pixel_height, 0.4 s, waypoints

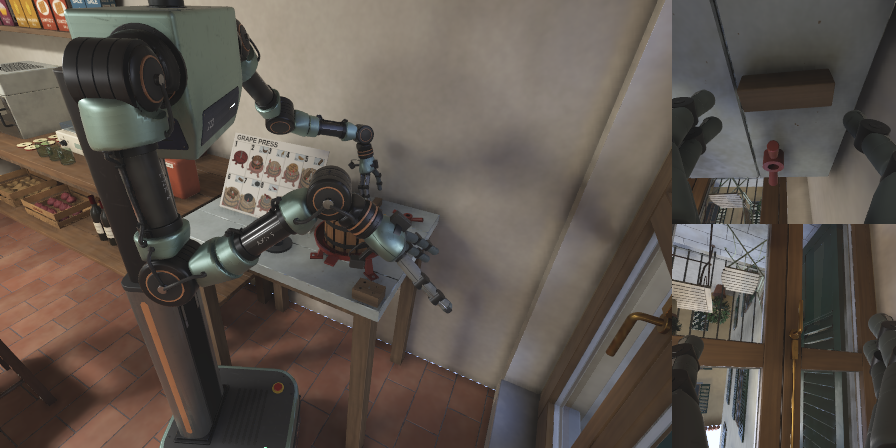R 177 405 483, 78 62 -9, 5 8 100, 126, tips 0 -75 146, 12 74 147, -12 74 147. L 159 656 1284, 23 96 -13, 54 -2 84, 100, tips 0 57 145, 12 -62 147, -12 -59 147. Base. Camera 730, 1 53 85, 100 -2 0

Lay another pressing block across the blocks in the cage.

R434275324500500500500t500500500 L372194060501500500499t500499500m500500500 B500500500
